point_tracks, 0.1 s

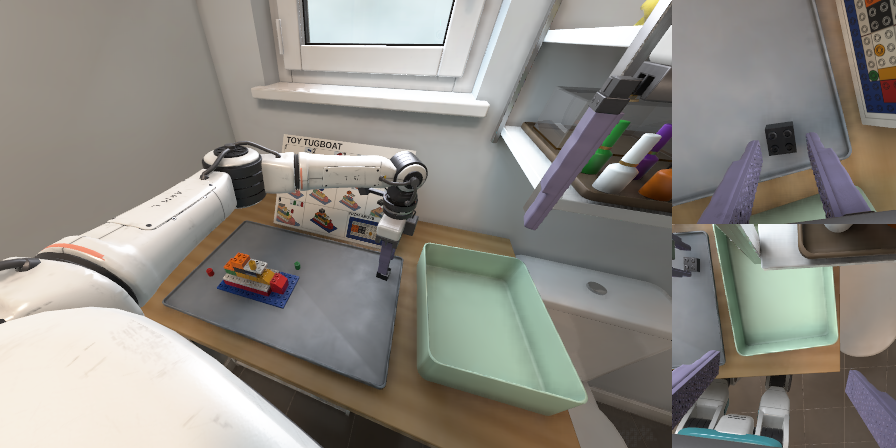R 281 14 221, 0 77 64, 85 34 -40, 128. L 132 100 589, 0 77 64, 46 -57 68, 45. Base. Head 31 40. Camera 512, 0 -77 -64
0: (771.7, 101.7, 0.144)
1: (529.6, 213.1, 0.251)
2: (736.9, 268.1, 0.192)
10: (393.0, 226.3, 0.512)
11: (388.9, 252.6, 0.611)
12: (381.4, 269.7, 0.567)
base: (0.000, 0.000, 0.000)
head: (0.549, 0.699)

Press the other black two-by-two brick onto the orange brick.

0: (771.5, 101.9, 0.144)
1: (529.5, 213.1, 0.251)
2: (736.7, 268.1, 0.192)
10: (392.1, 228.6, 0.515)
11: (388.3, 254.4, 0.614)
12: (380.8, 271.6, 0.570)
